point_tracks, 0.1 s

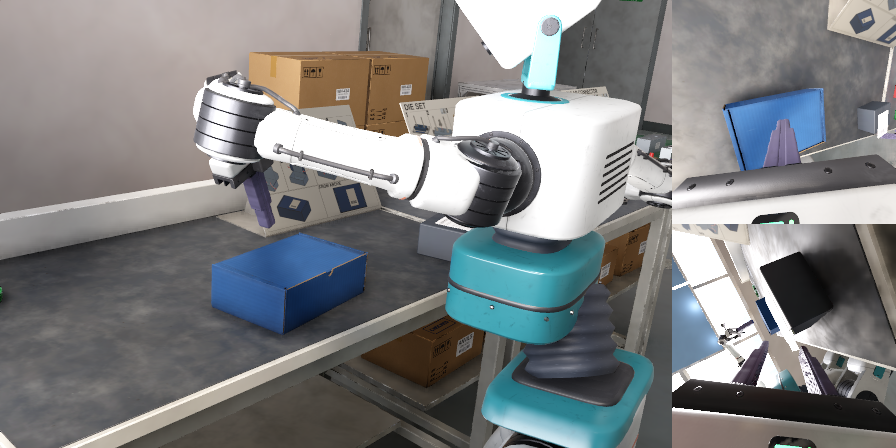R 344 -13 1610, -76 37 -53, 44 90 -1, 57. L -126 -9 1291, 18 77 61, 55 -59 59, 0. Base. Camera 1350, 7 -95 -30
0: (520.9, 198.5, 1.673)
1: (479.9, 202.1, 1.611)
2: (495.2, 232.6, 1.610)
10: (248.1, 163.6, 1.218)
11: (268.4, 215.0, 1.297)
12: (261.7, 221.6, 1.285)
base: (0.000, 0.000, 0.000)

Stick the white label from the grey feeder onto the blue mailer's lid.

0: (519.3, 199.6, 1.670)
1: (478.1, 203.2, 1.608)
2: (493.4, 233.8, 1.607)
10: (248.2, 163.7, 1.218)
11: (268.5, 215.1, 1.297)
12: (261.8, 221.7, 1.285)
